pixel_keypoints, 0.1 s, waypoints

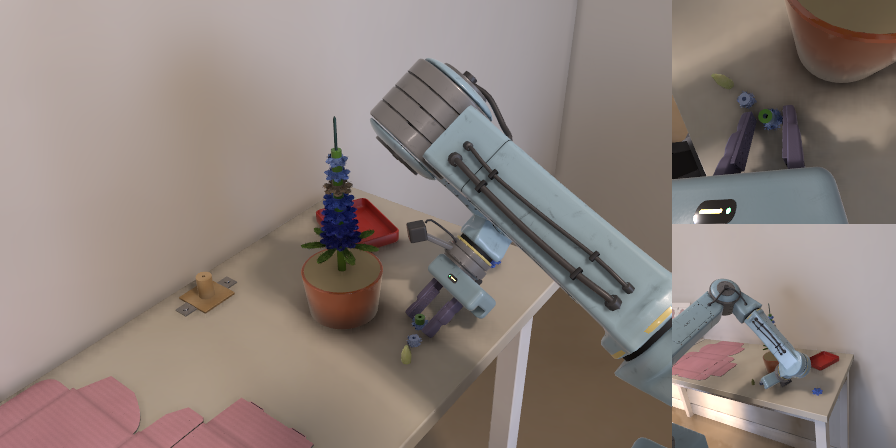R 115 125 1018, -67 74 8, -43 -47 77, 33. Camera 665, -4 -85 -53

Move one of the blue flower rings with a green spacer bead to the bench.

R638532497591642498571610498
